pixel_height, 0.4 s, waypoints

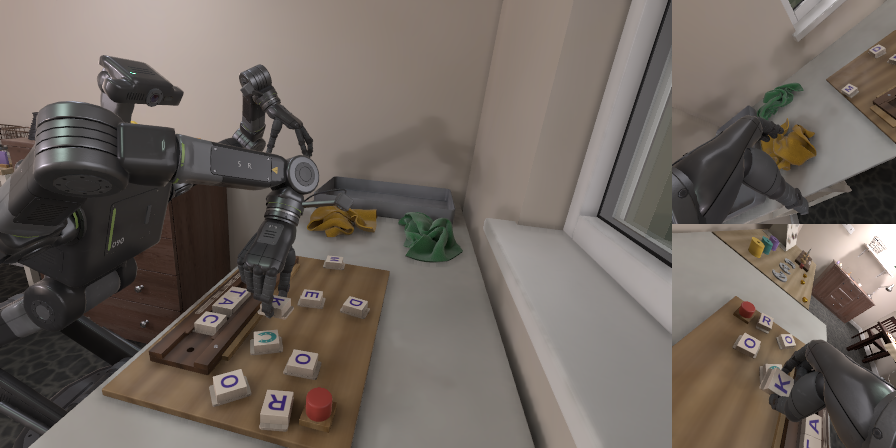R -84 337 514, 1 100 0, -31 0 -95, 18, tips 17 23 124, 16 67 125, 7 44 66, -10 40 59, -21 40 54. L -133 170 1054, 0 100 0, -98 0 19, 96, tips 15 12 123, 21 -106 124, 4 -106 125, -13 -107 122, -28 -104 102. Base. Camera 412, 2 34 94, 100 -6 0

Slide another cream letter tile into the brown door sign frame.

R215315075500494501486t501512498i499490498m500501496r500501498l500501498 L287152242500500500500 B500500500
